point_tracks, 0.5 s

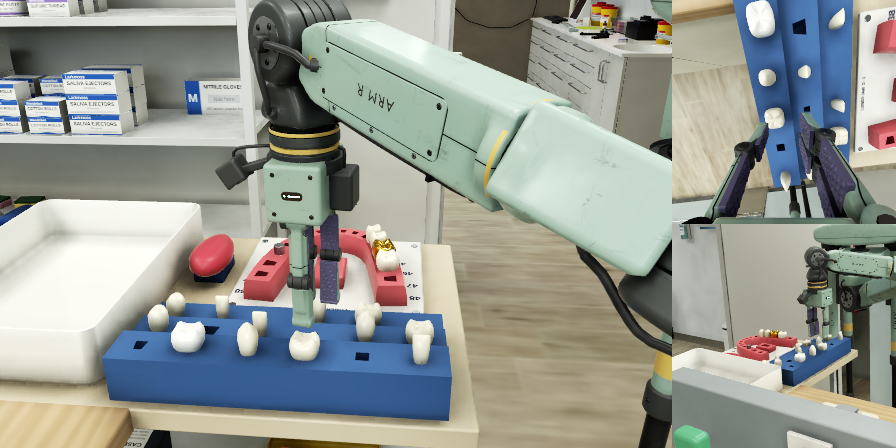R -25 72 609, 2 92 38, 25 -38 89, 37. Base. Camera 402, -1 -92 -38
0: (305.4, 180.6, 0.563)
1: (300.8, 309.7, 0.584)
2: (317.6, 281.9, 0.635)
base: (0.000, 0.000, 0.000)

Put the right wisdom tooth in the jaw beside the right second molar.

0: (298.8, 200.7, 0.557)
1: (298.5, 331.0, 0.576)
2: (307.5, 300.7, 0.629)
